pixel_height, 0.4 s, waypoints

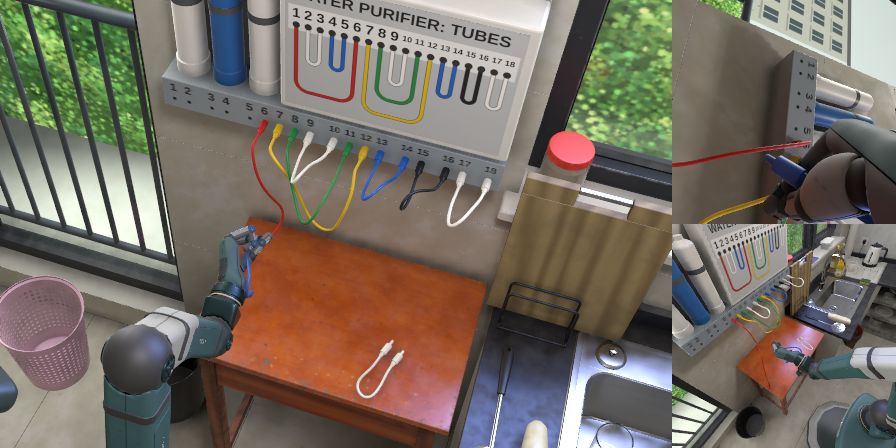R -81 1346 1052, 72 17 67, -48 -57 67, 0, tips 8 48 123, 18 43 123, 6 49 65. Base. Camera 1649, 3 78 63, 100 -4 0

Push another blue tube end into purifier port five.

R284264213456509529500t510523491i504481489m500498499 B500500500
